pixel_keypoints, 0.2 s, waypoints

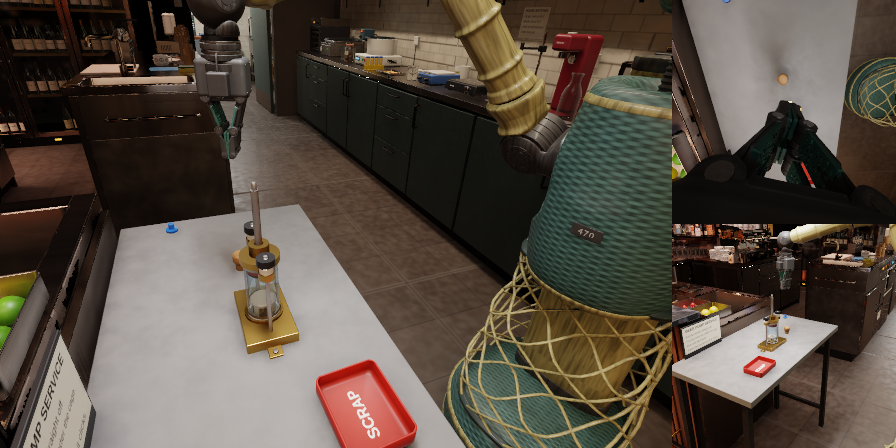R -189 -140 674, -4 87 48, 100 2 4, 0. Base. Camera 496, 3 -87 -48

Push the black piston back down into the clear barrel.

R392263419391379424406378429 B500500500
